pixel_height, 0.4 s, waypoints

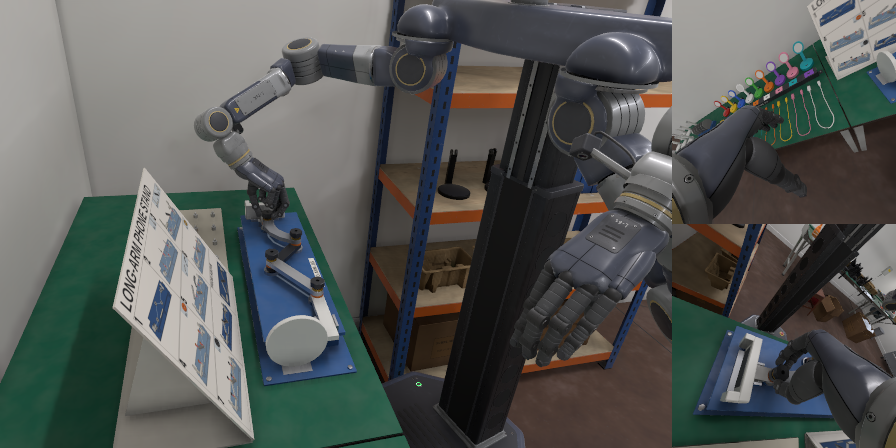R -129 519 1023, 0 100 0, 100 0 -4, 20, tips 12 28 124, 24 62 125, 6 64 125, -10 43 56, -22 42 51. L 270 333 422, 0 100 0, 87 0 50, 96, tips 15 12 123, 21 -106 124, 4 -106 125, -13 -107 122, -28 -104 102. Base. Camera 613, 3 47 88, 100 -6 0

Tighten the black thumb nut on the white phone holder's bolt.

R267211095500587500485t508516496i498493498m500492497r500500500l500500500 L559324279 B500500500
